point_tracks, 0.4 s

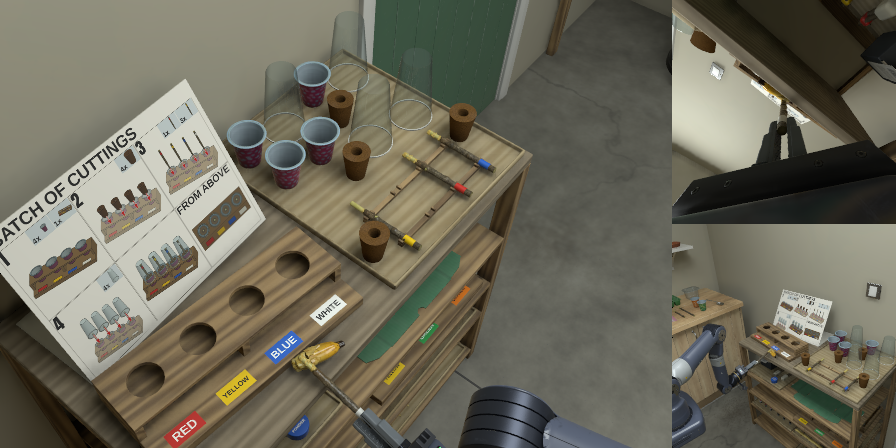R 46 305 1206, -72 -66 23, -53 73 43, 12. Base. Camera 1139, 1 -61 -79
0: (422.1, 477.7, 1.179)
1: (370.2, 414.2, 1.199)
2: (358.9, 426.9, 1.213)
base: (0.000, 0.000, 0.000)

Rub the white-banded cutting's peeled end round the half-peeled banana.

0: (422.1, 477.8, 1.179)
1: (369.0, 415.9, 1.209)
2: (360.0, 425.4, 1.203)
